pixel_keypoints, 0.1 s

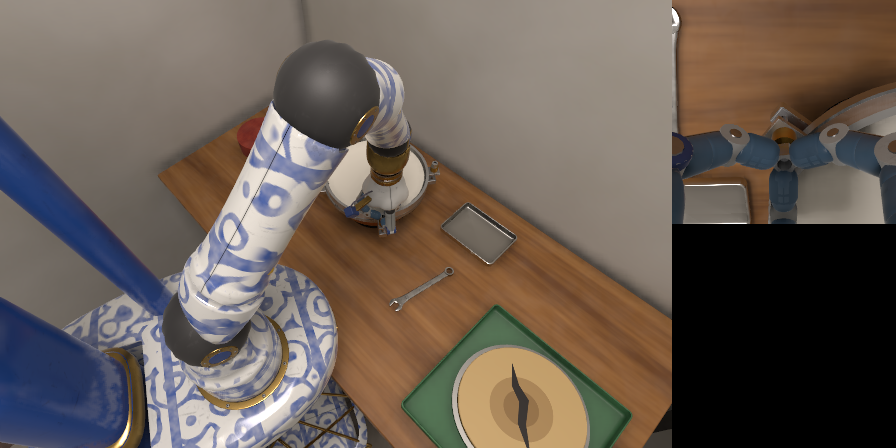R 102 -10 897, 5 55 83, -19 -81 55, 9, tips 0 -12 131, 11 6 132, -11 6 131. Base. Camera 1642, -7 -55 -83

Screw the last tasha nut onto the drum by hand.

R548440501544498504547487498t500503498i494497496m505497497
